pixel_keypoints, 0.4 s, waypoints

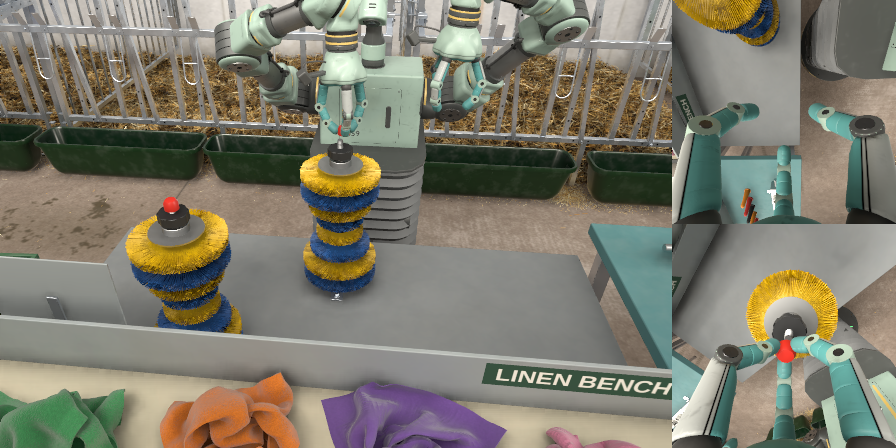R 16 -190 1011, 3 88 48, -16 -47 87, 16, tips 0 -13 145, 15 9 145, -15 9 145. L 231 -257 1059, -7 84 54, -35 -53 77, 64, tips 0 40 147, 35 -20 146, -35 -20 147. Base. Camera 807, 0 -82 -57

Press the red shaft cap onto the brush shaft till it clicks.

R502275503505372500502362505t500523486i466484473m531483476 L621225500598303502621325497t500500500i500500500m499501500 B500500500
